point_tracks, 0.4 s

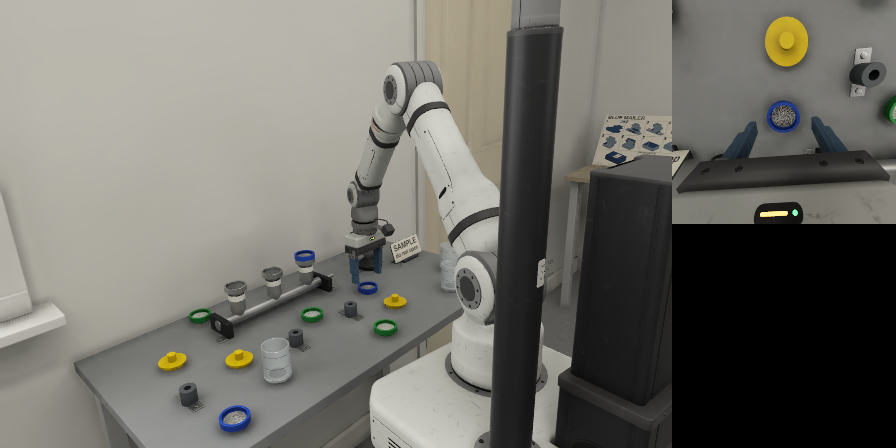R 83 135 1319, 6 95 30, -72 25 -65, 78. Base. Camera 585, -6 -95 -30
0: (364.1, 230.8, 1.283)
1: (377.8, 267.3, 1.351)
2: (353.3, 278.7, 1.287)
base: (0.000, 0.000, 0.000)

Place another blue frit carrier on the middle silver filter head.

0: (364.7, 241.1, 1.293)
1: (377.4, 277.3, 1.358)
2: (355.1, 288.1, 1.300)
